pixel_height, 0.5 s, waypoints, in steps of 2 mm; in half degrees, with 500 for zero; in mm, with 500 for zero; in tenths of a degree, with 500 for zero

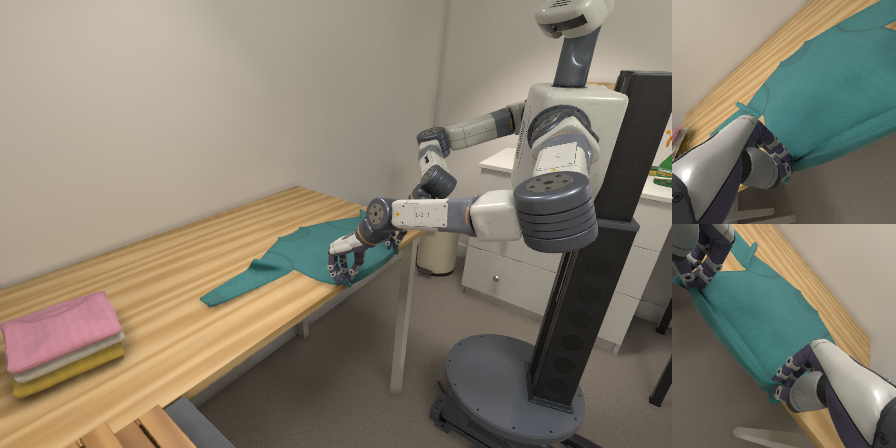R 166 508 957, 0 100 0, -94 0 34, 1, tips 15 39 125, 23 53 126, 3 55 126, -13 52 122, -29 54 110. L 34 509 796, 0 100 0, 83 0 -56, 0, tips 12 -39 124, 17 -53 126, 4 -53 125, -12 -51 122, -28 -53 110. Base. Camera 1315, 0 42 91, 100 -1 0

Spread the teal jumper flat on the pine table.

R392243403500500500533t500484500i497518499m500516500r500518500l502520500 L347273403500500500533t503516500i504482499m501483500r500480500l501481500 B500500500
